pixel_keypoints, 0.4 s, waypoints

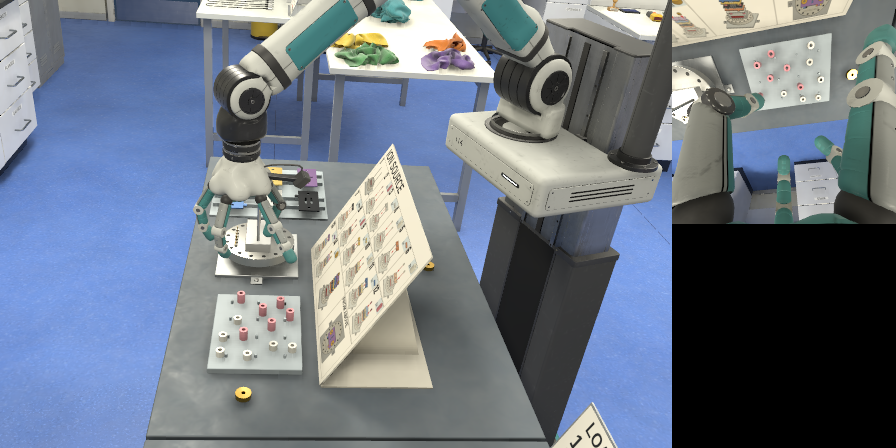R -161 20 1129, -8 86 50, -85 20 -48, 84, tips 0 -50 147, 111 -36 131, 29 40 147, -29 40 147, -111 -36 131. Base. Camera 793, 8 -86 -50

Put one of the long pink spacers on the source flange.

R412440510430526501393539517t500519500i502499498m489484500r511484500l498499498 B500500500
